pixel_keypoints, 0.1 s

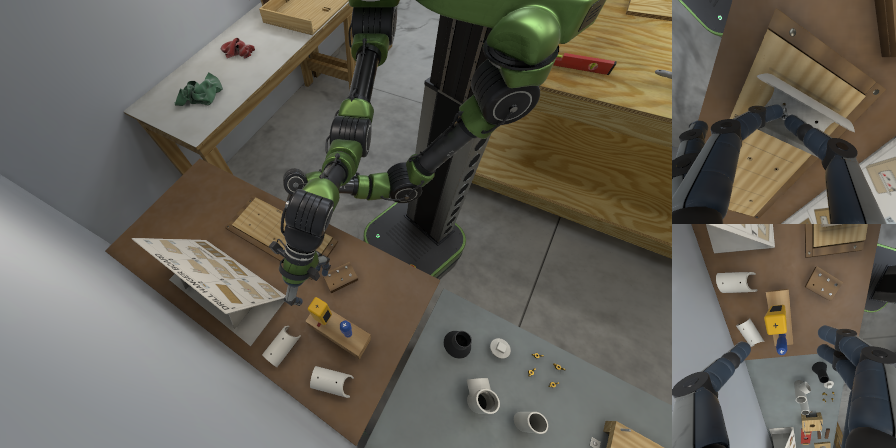R -62 145 768, 12 51 85, 55 -75 37, 74, tips 0 -46 145, 12 45 147, -12 45 147. L -110 43 1147, 11 50 86, -14 86 -48, 41, tips 0 9 146, 12 -10 147, -12 -89 139. Base. Camera 1907, -11 -50 -86

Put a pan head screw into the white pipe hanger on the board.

R463559500461615498485563502t500500500i500500500m500500500 L461496507468528512470510504t500498499i500504498m500500500 B500500500
